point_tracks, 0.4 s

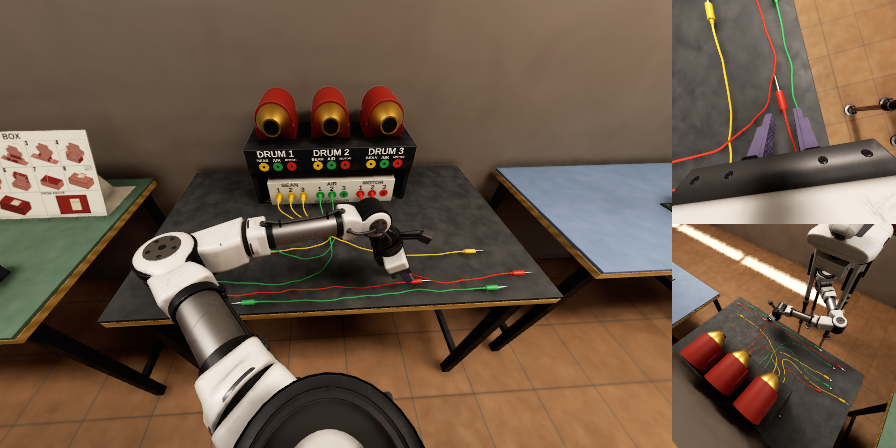R 184 125 624, 50 62 60, 3 68 -73, 27. Base. Head -4 44. Camera 1380, 0 -72 -69
0: (389.0, 245.0, 0.551)
1: (403.4, 263.8, 0.641)
2: (407.8, 278.7, 0.607)
base: (0.000, 0.000, 0.000)
head: (-0.063, 0.765)

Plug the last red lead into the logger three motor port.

0: (397.0, 252.8, 0.571)
1: (409.1, 269.1, 0.663)
2: (414.6, 283.7, 0.629)
